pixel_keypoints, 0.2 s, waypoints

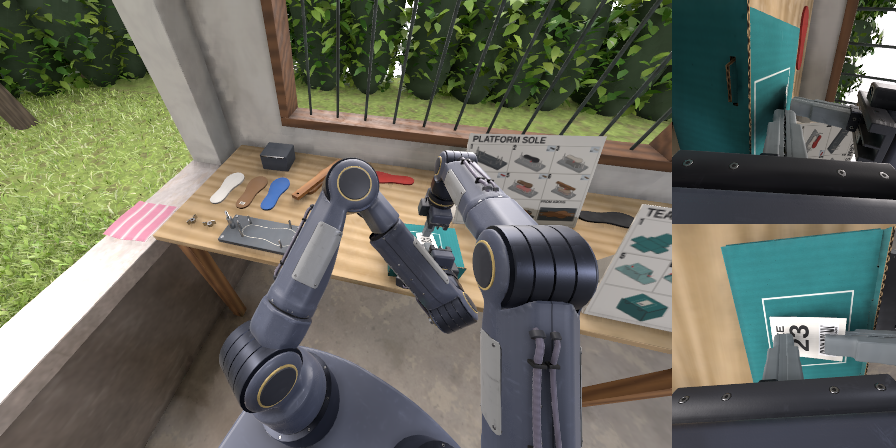R 265 23 697, 0 67 74, -14 74 -66, 0. L 256 66 663, 13 -46 88, 5 -88 -47, 0. Base. Head 31 48. Camera 637, 0 -67 -74

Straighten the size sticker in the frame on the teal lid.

R601469511588508514589519506 L601576500591532504590537498
